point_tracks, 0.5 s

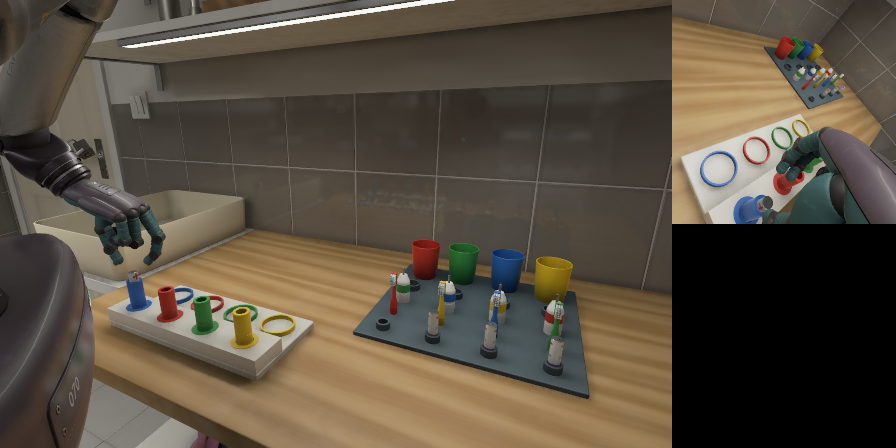R -332 52 629, 6 95 32, 100 -7 2, 38, tips 15 20 124, 21 73 125, 5 73 125, -10 40 66, -21 39 60. Base. Camera 351, -3 -96 -29
0: (115.8, 183.3, 0.591)
1: (115.5, 255.9, 0.628)
2: (151.1, 253.4, 0.630)
3: (0.015, 0.020, 0.124)
4: (0.021, 0.073, 0.125)
5: (0.005, 0.073, 0.125)
6: (-0.010, 0.040, 0.066)
7: (-0.021, 0.039, 0.060)
base: (0.000, 0.000, 0.000)

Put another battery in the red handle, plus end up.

0: (168.1, 166.8, 0.569)
1: (164.3, 243.2, 0.605)
2: (200.3, 240.9, 0.606)
3: (0.015, 0.021, 0.124)
4: (0.023, 0.073, 0.125)
5: (0.006, 0.073, 0.125)
